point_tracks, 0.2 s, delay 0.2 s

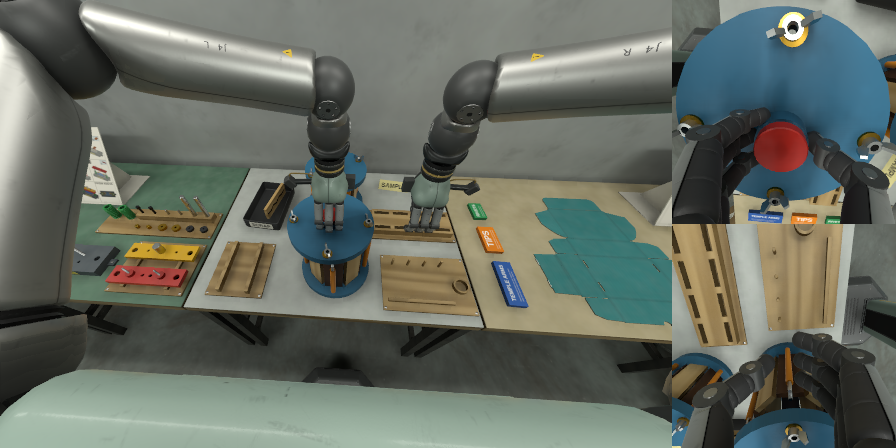R 200 -9 562, 1 63 78, -5 78 -63, 18, tips 0 -19 145, 23 17 146, 0 17 147, -23 17 146. L -14 -18 566, -1 63 78, 5 -77 63, 46, tips 0 30 144, 23 -22 146, 0 -34 147, -23 -23 146. Base. Camera 680, 0 -63 -78
0: (430.1, 182.6, 0.469)
1: (413.4, 213.7, 0.574)
2: (416.1, 225.4, 0.550)
3: (0.000, -0.019, 0.145)
4: (0.023, 0.017, 0.146)
5: (0.000, 0.017, 0.147)
6: (-0.023, 0.017, 0.146)
10: (328.8, 178.5, 0.473)
11: (330.4, 206.4, 0.587)
12: (328.7, 225.9, 0.546)
13: (0.000, 0.030, 0.144)
14: (0.023, -0.022, 0.146)
15: (0.000, -0.034, 0.147)
16: (-0.023, -0.023, 0.146)
base: (0.000, 0.000, 0.000)

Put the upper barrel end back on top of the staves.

0: (429.7, 182.7, 0.468)
1: (413.2, 213.8, 0.574)
2: (415.8, 225.5, 0.550)
4: (0.023, 0.018, 0.146)
5: (0.000, 0.018, 0.147)
6: (-0.023, 0.018, 0.146)
10: (334.6, 180.7, 0.478)
11: (335.1, 209.9, 0.587)
12: (334.1, 224.9, 0.556)
13: (0.000, 0.001, 0.133)
14: (0.023, -0.010, 0.142)
15: (0.000, -0.011, 0.141)
16: (-0.023, -0.009, 0.142)
